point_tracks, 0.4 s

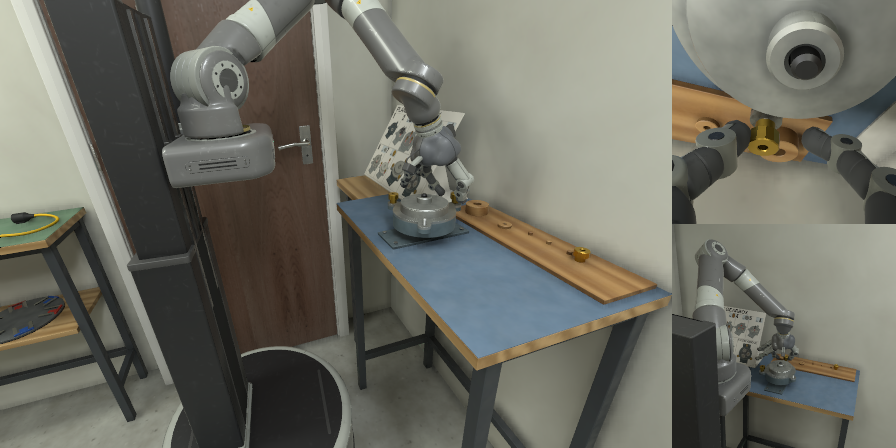R 283 -84 822, 42 71 56, -52 -32 79, 40, tips 0 -39 178, 30 125 157, 0 25 178, -30 122 159. Camera 372, -7 -91 -41
0: (435.0, 150.2, 0.754)
1: (456.4, 192.8, 0.798)
2: (437.5, 187.2, 0.845)
3: (0.000, -0.039, 0.178)
4: (0.030, 0.125, 0.157)
5: (0.000, 0.025, 0.178)
6: (-0.030, 0.122, 0.159)

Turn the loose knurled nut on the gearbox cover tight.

0: (447.1, 152.5, 0.730)
1: (465.8, 195.6, 0.780)
2: (449.9, 190.8, 0.817)
3: (0.000, -0.026, 0.176)
4: (0.030, 0.124, 0.157)
6: (-0.030, 0.125, 0.157)
